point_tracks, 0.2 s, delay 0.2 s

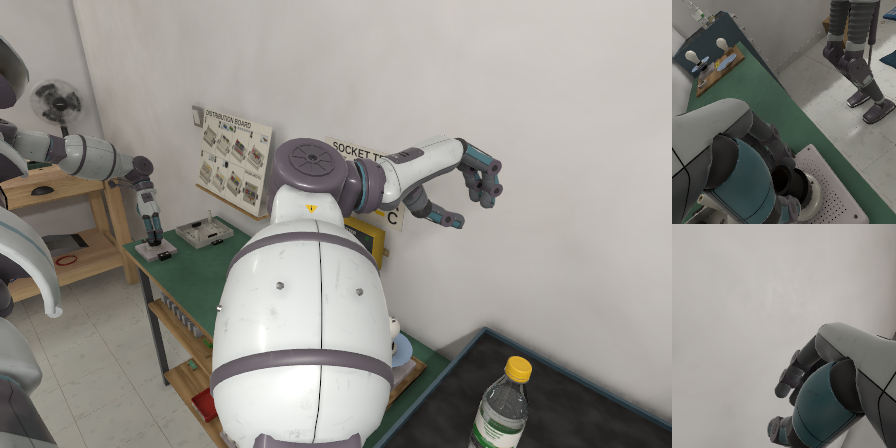R 187 -26 536, 69 50 53, 65 -74 -14, 25, tips 22 35 153, 30 80 155, 6 81 155. L -694 40 1417, -2 89 46, -63 -37 69, 30, tips 20 -32 153, 34 -82 155, 9 -83 154. Base. Camera 772, 4 -89 -45
0: (417.1, 155.0, 0.473)
1: (453.9, 216.6, 0.540)
2: (476.0, 193.0, 0.533)
3: (0.022, 0.035, 0.153)
4: (0.030, 0.080, 0.155)
5: (0.006, 0.081, 0.155)
10: (145.4, 204.6, 1.362)
11: (150.2, 230.9, 1.434)
12: (154.0, 236.0, 1.400)
13: (0.020, -0.032, 0.153)
14: (0.034, -0.082, 0.155)
15: (0.009, -0.083, 0.154)
base: (0.000, 0.000, 0.000)

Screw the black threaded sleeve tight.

0: (417.1, 155.1, 0.472)
1: (454.0, 216.7, 0.539)
2: (476.1, 193.1, 0.532)
4: (0.030, 0.081, 0.155)
5: (0.006, 0.080, 0.155)
10: (146.1, 205.0, 1.362)
11: (154.9, 231.7, 1.432)
12: (148.9, 236.0, 1.401)
13: (0.021, -0.037, 0.152)
14: (0.033, -0.079, 0.154)
15: (0.009, -0.081, 0.154)
